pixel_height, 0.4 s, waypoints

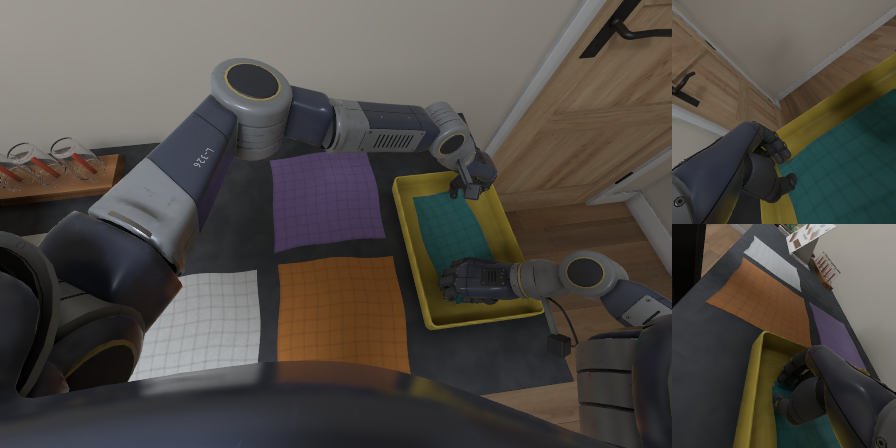R 255 633 136, -1 100 0, -97 -1 25, 17, tips 16 34 122, 21 64 124, 4 68 125, -13 65 122, -28 68 109. L 284 583 357, 0 100 0, -98 0 -20, 22, tips 15 -28 124, 21 -65 125, 4 -65 126, -13 -66 122, -28 -68 109. Base. Head 6 64. Camera 652, 0 90 43, 100 0 0

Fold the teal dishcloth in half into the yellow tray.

R456296018500500500483t501514496i500491498m500494498r500496500l500496500 L462192069500500501501t500501501i500500500m500500500r500500500l501501500 B500500500 E500500
